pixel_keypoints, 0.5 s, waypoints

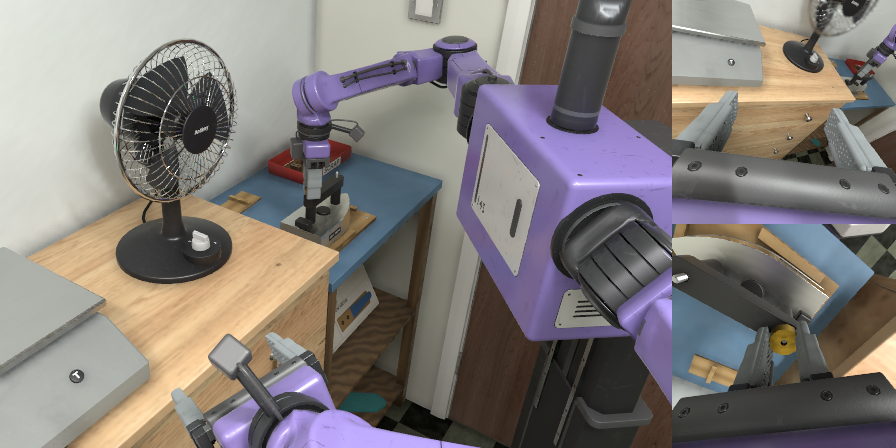R -51 -74 1339, -5 85 52, 22 52 -82, 27. L -101 149 619, -48 -14 86, 81 -44 38, 94. Base. Camera 775, 5 -85 -52

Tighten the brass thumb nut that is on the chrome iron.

R477370501479446489471448512 L447802500 B500500500
